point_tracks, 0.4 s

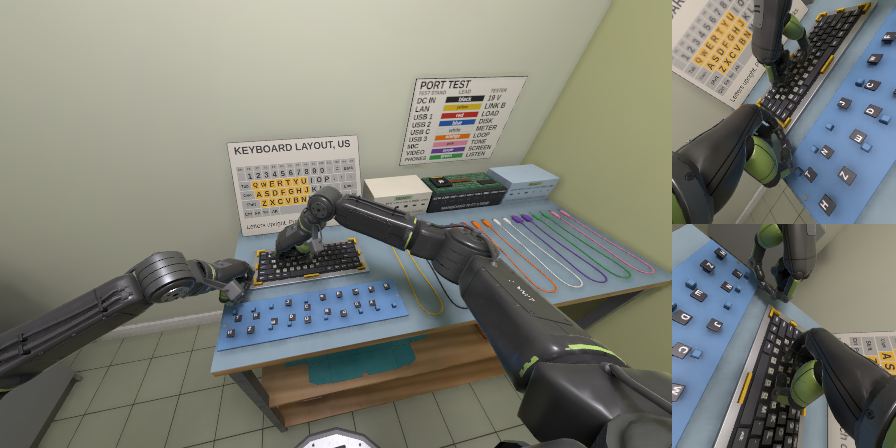R -113 107 636, 8 70 71, -100 5 6, 11, tips 17 29 106, 17 66 108, 7 43 74, -10 40 66, -21 39 59. L -230 175 555, -1 78 63, -25 61 -76, 4, tips 17 -33 107, 19 -59 108, 6 -45 63, -10 -43 56, -22 -41 51. Base. Camera 515, 0 -77 -64
0: (285.5, 232.2, 0.551)
1: (300.7, 260.3, 0.636)
2: (290.1, 260.7, 0.637)
3: (0.017, 0.029, 0.106)
4: (0.017, 0.066, 0.108)
5: (0.007, 0.043, 0.074)
6: (-0.010, 0.040, 0.066)
7: (-0.021, 0.039, 0.059)
10: (227.9, 261.0, 0.480)
11: (239.3, 297.7, 0.546)
12: (244.8, 289.5, 0.565)
13: (0.017, -0.033, 0.107)
14: (0.019, -0.059, 0.108)
15: (0.006, -0.045, 0.063)
16: (-0.010, -0.043, 0.056)
17: (-0.022, -0.041, 0.051)
base: (0.000, 0.000, 0.000)

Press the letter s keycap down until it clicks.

0: (314.1, 238.9, 0.525)
1: (324.1, 271.9, 0.600)
2: (314.9, 267.0, 0.613)
3: (0.017, 0.028, 0.107)
4: (0.017, 0.065, 0.108)
5: (0.007, 0.043, 0.075)
7: (-0.021, 0.038, 0.059)
10: (231.1, 244.4, 0.516)
11: (240.7, 278.8, 0.587)
12: (247.9, 274.7, 0.597)
13: (0.018, -0.038, 0.103)
14: (0.020, -0.051, 0.104)
16: (-0.010, -0.043, 0.055)
17: (-0.021, -0.041, 0.051)
